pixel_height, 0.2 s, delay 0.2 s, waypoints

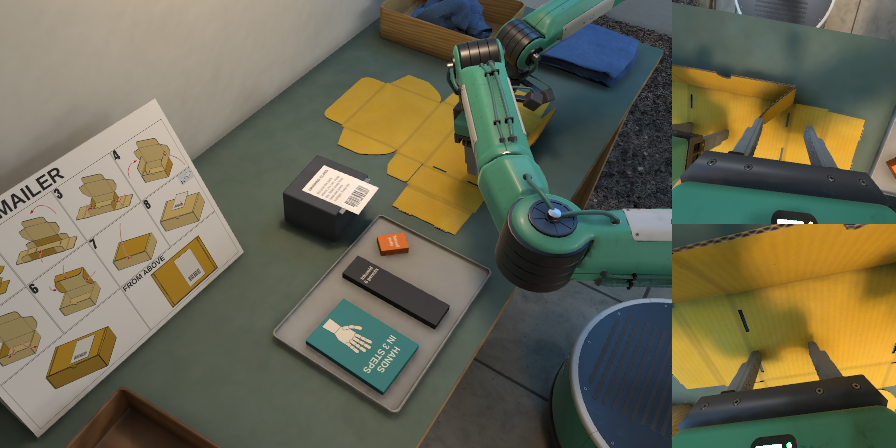R 328 822 1036, -11 99 7, -55 0 -83, 70. L 284 763 871, 21 98 0, -55 12 -82, 60. Base. Camera 838, 1 74 67, 100 -1 0

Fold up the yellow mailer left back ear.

R482131000499501501500 L436140094504498511495 B500500500
